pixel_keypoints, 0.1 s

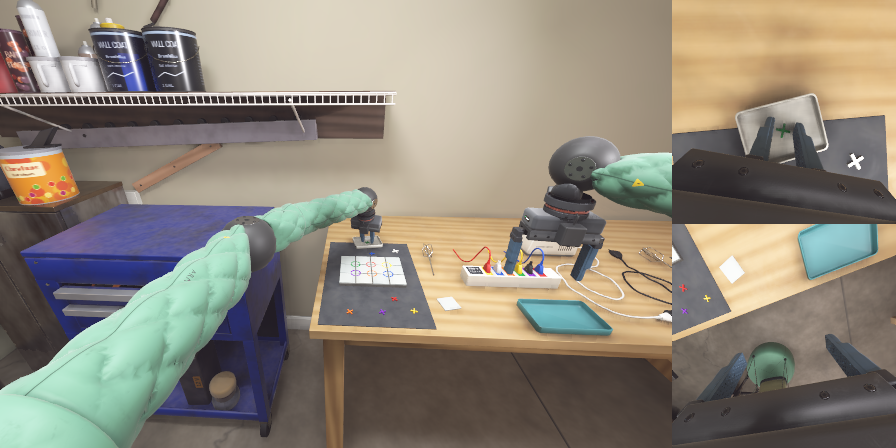R 406 90 544, 0 91 42, 98 7 -16, 110. L 127 61 1116, 13 70 70, 94 14 -31, 27. Camera 550, 0 -91 -43

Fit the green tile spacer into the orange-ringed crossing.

R725483500669562500741572500 L529489499536522500525520500
